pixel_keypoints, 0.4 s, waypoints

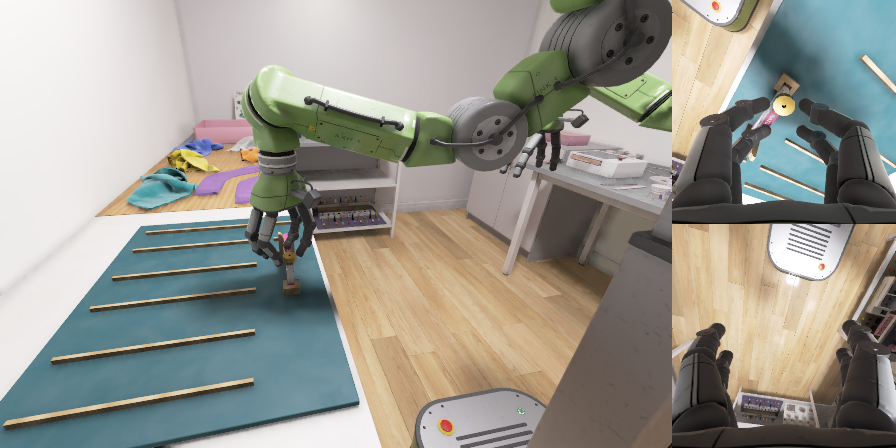R 496 -145 775, -2 90 44, -89 18 -42, 126, tips 18 -74 147, 18 74 147, -18 74 147, -18 -74 147. L -96 48 549, -2 90 44, -69 30 -66, 31, tips 18 24 146, 18 -24 147, -18 -23 147, -18 24 147. Base. Camera 370, 2 -90 -44

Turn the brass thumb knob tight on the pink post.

R706341500 L441446496434550486455530505t500500500i500500500m500500500r500500500
